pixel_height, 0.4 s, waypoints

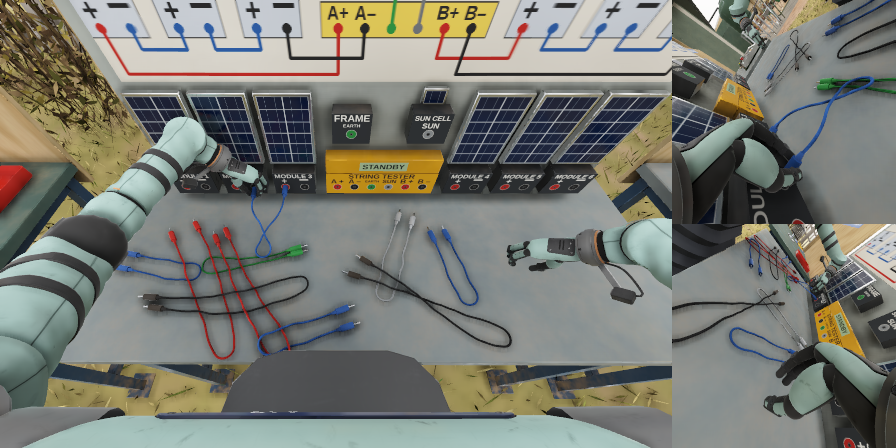R 409 543 274, 6 99 13, -91 0 42, 26, tips 13 20 105, 18 59 105, 3 58 106. L -217 550 488, 1 99 13, -100 0 4, 11, tips 13 -25 104, 17 -49 106, 3 -48 105. Base. Head 0 54. Camera 631, 0 82 57, 100 0 0

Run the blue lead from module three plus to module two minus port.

R523263088t500500500i500500500m500500500 L252194080499496501509t499503500i499495500m500496500 B500500500
